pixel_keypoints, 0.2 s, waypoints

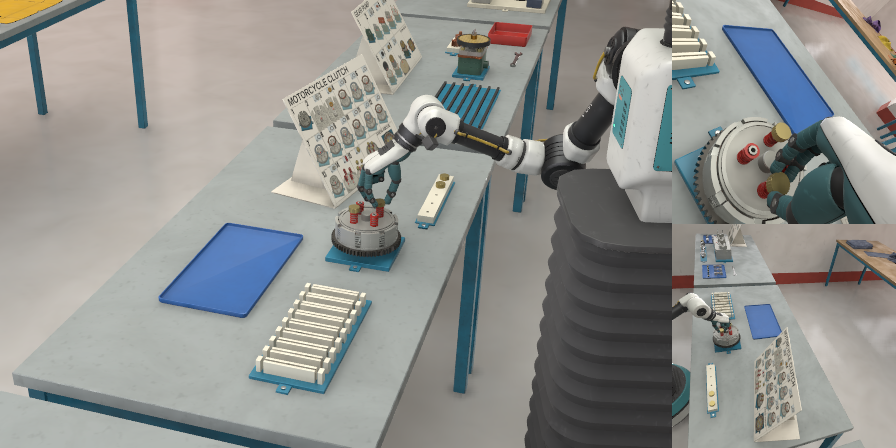R 100 -55 2092, -1 89 46, -99 7 -15, 15, tips 14 30 124, 24 60 125, 5 61 125, -10 40 59, -21 40 54. Base. Camera 1054, 1 -88 -47

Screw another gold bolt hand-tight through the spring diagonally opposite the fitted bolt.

R544390499546464497538461502t506532487i498485494m500485493r500501498l500501498 B500500500
